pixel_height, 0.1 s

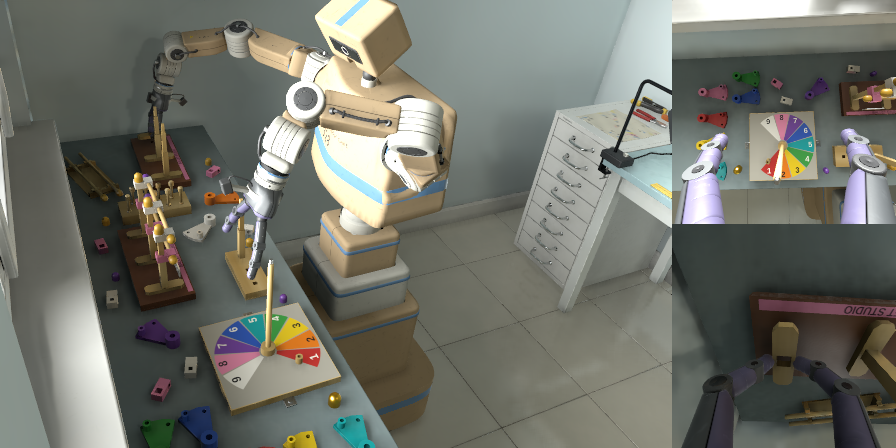R -520 993 1825, -27 95 -14, 43 -1 -90, 21, tips 0 -20 146, 0 18 146. L -119 737 927, -34 93 -16, -43 0 90, 126, tips 0 75 146, 0 -74 147. Base. Camera 1051, 5 58 81, 100 -9 0

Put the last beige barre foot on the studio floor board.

R151132054500501501485t500506498i500492497 L239247314500500500500 B500500500
